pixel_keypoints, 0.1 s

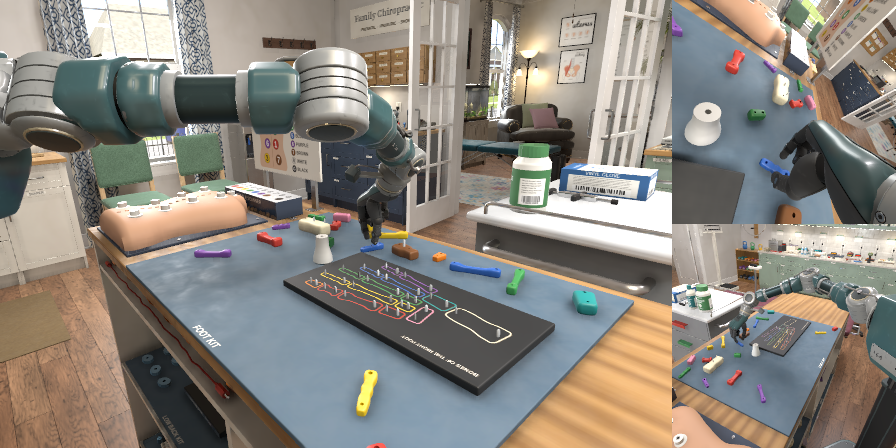R 80 28 959, 3 95 30, -41 -26 87, 11, tips 15 29 124, 15 65 126, 6 43 74, -10 40 66, -21 39 60. Base. Camera 362, -4 -95 -30

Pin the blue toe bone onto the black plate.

R533452505535529508531525502t500503500i501494500m500500500r500500501l501500500 B500500500
